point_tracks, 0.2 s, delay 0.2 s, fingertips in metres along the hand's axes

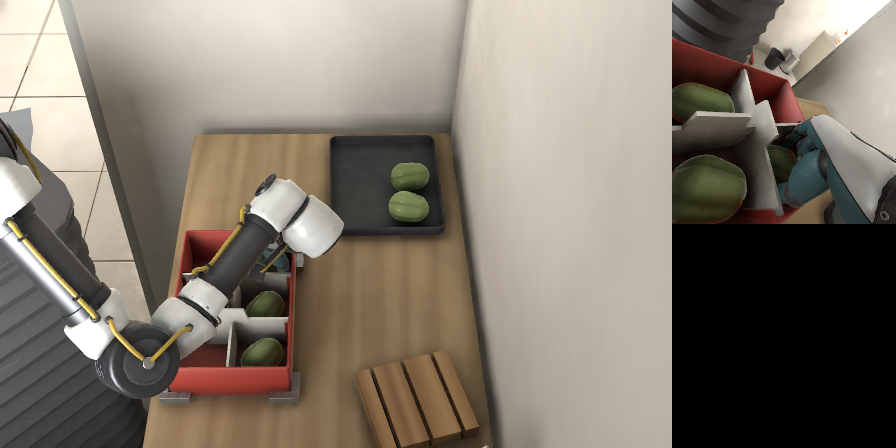R -118 68 1412, 1 57 82, -73 -55 40, 35, tips 15 12 124, 15 79 126, 6 45 63, -10 42 56, -22 42 51. Base. Camera 1140, 0 -67 -74
0: (260.2, 222.5, 1.314)
1: (277.5, 271.7, 1.402)
2: (255.2, 253.4, 1.423)
3 thumb: (0.015, 0.012, 0.124)
4 index: (0.015, 0.079, 0.126)
5 middle: (0.006, 0.045, 0.063)
6 ring: (-0.010, 0.042, 0.056)
7 little: (-0.022, 0.042, 0.051)
base: (0.000, 0.000, 0.000)

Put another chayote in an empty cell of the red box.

0: (257.9, 202.3, 1.278)
1: (275.7, 254.1, 1.366)
2: (252.9, 235.6, 1.388)
4 index: (0.015, 0.080, 0.126)
5 middle: (0.006, 0.044, 0.066)
6 ring: (-0.010, 0.041, 0.058)
7 little: (-0.021, 0.041, 0.051)
